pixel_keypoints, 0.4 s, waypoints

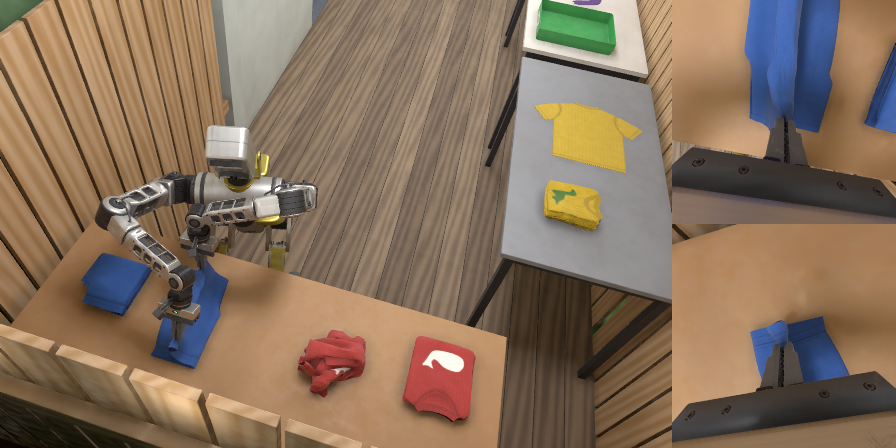R -476 336 1548, -19 88 44, -96 -27 12, 3. L -439 130 1685, -11 74 67, -96 -26 12, 3. Base. Camera 2322, 7 -63 -78

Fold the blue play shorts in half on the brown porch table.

R338620514338668514334665513 L356523518357561516360562517 B500500500
